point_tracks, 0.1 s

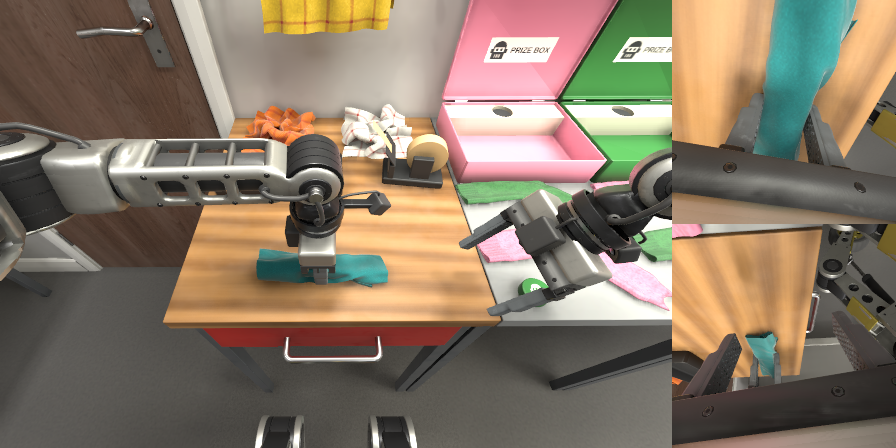R 206 70 415, -53 52 67, 15 83 -53, 90. L -24 69 494, 0 62 79, 0 79 -62, 39. Base. Head 0 52. Camera 1248, 0 -62 -79
0: (574.7, 229.3, 0.335)
1: (467.5, 238.9, 0.444)
2: (500.4, 312.1, 0.386)
10: (317.1, 219.1, 0.400)
11: (320.1, 280.3, 0.476)
12: (321.1, 249.4, 0.512)
base: (0.000, 0.000, 0.000)
head: (0.000, 0.908)

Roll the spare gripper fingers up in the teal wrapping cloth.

0: (574.6, 229.3, 0.335)
1: (467.4, 239.0, 0.444)
2: (500.3, 312.1, 0.386)
10: (317.2, 220.8, 0.401)
11: (320.2, 279.0, 0.480)
12: (321.0, 253.0, 0.511)
